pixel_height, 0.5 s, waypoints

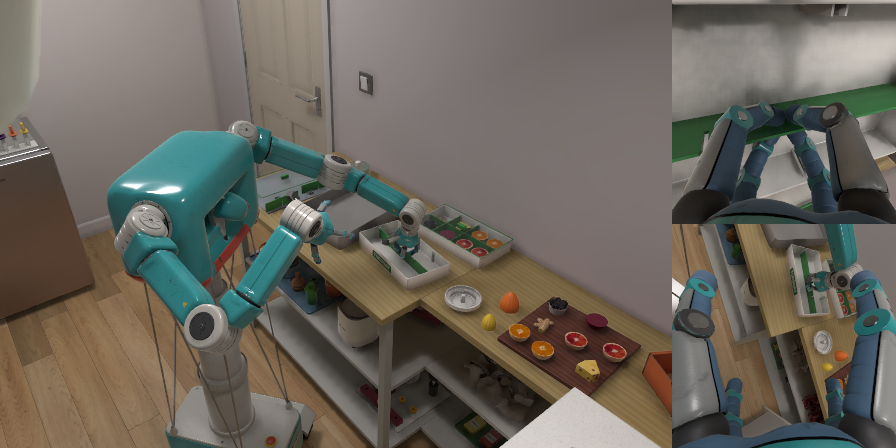R -53 762 1152, 18 64 75, 97 4 -26, 126, tips 0 -73 123, 72 0 123, 0 72 123, -72 0 123. L 203 1138 1580, -7 95 32, -95 -16 28, 9, tips 0 11 122, 8 0 120, 0 -11 122, -11 0 122. Base. Camera 1172, -2 54 84, 100 3 0

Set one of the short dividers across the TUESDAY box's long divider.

R322231410500500500500 L403240083499495498503t500501500i505500503m500498500r498500500 B500500500
